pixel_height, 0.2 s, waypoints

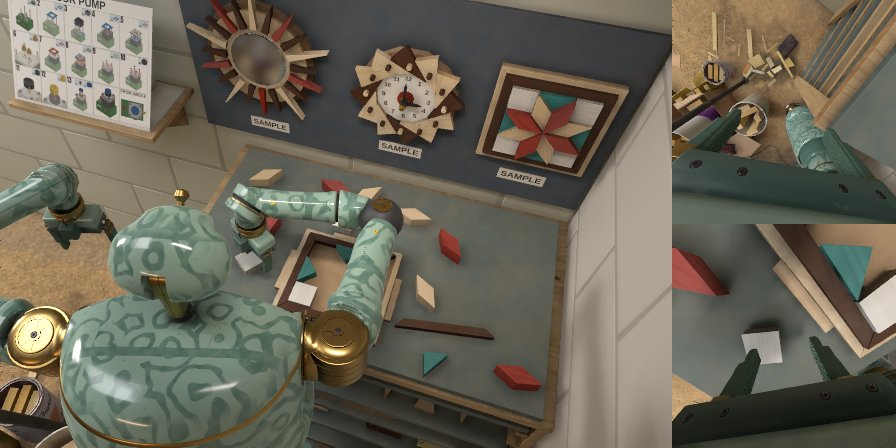R -184 1056 715, 0 100 0, 68 0 -74, 67. L -563 981 701, 0 100 1, 100 0 -2, 110. Base. Camera 1136, 1 79 61, 100 -1 0

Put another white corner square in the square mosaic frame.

R250254066501511499500 L090243155500500500500 B500500500
